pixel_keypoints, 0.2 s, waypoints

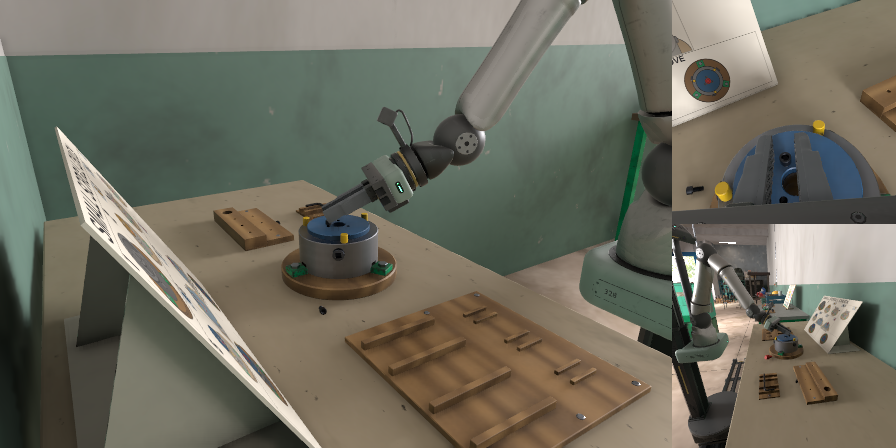R -7 -20 740, -87 48 9, -9 -34 94, 16. Camera 348, -2 -94 -35

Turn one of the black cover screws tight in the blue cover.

R551401487496486499494475499
